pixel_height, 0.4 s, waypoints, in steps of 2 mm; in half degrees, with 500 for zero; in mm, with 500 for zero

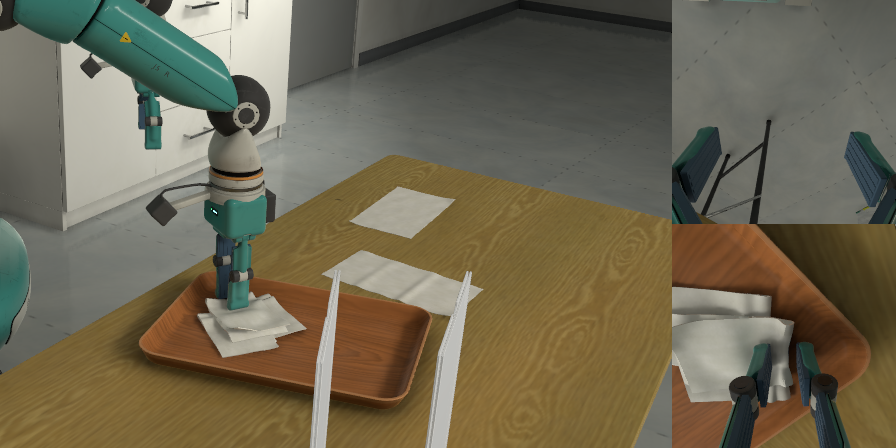R -89 524 1022, 0 100 0, -52 0 85, 21. L -271 480 1463, 0 100 0, -28 0 96, 96. Camera 1280, 3 38 92, 100 -7 0

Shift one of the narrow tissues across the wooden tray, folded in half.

R233292378500500500489 L149138400
